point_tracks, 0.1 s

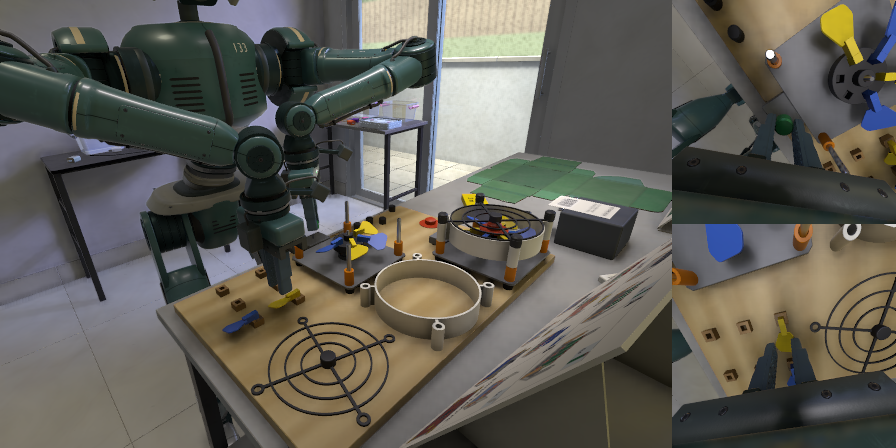R -89 91 587, 7 89 45, 67 30 -68, 20. L -48 -5 773, 13 90 42, -4 42 -91, 22. Base. Camera 394, -4 -91 -42
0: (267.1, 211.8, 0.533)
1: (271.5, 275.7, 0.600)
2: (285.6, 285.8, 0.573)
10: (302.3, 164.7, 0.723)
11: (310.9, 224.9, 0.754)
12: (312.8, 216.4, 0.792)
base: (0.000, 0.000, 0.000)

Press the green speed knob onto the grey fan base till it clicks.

0: (267.0, 212.3, 0.534)
1: (271.4, 276.2, 0.601)
2: (285.6, 286.3, 0.574)
10: (301.8, 168.9, 0.728)
11: (310.8, 226.3, 0.768)
12: (311.7, 222.2, 0.786)
